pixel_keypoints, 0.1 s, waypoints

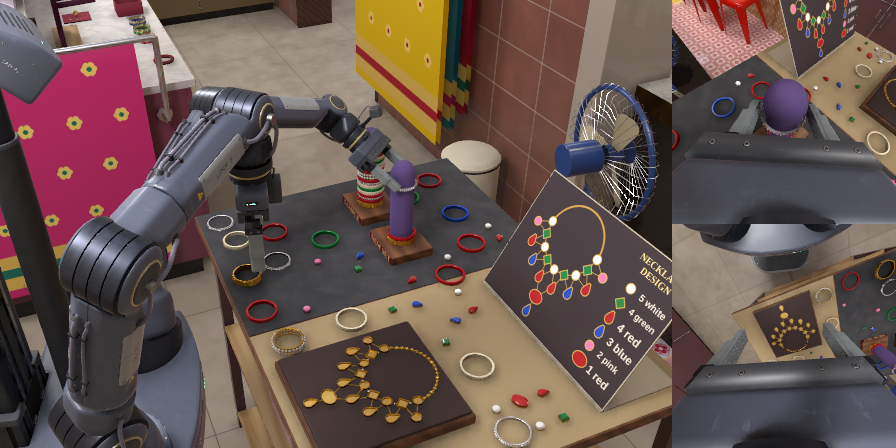R -125 27 1172, 2 82 57, -12 -57 82, 110. L 150 -107 1711, 75 66 5, -42 53 -73, 68. Base. Camera 1093, -2 -82 -57

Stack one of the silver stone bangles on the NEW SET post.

R414427500422561500420490500 L525419525556483527569457523 B501499500
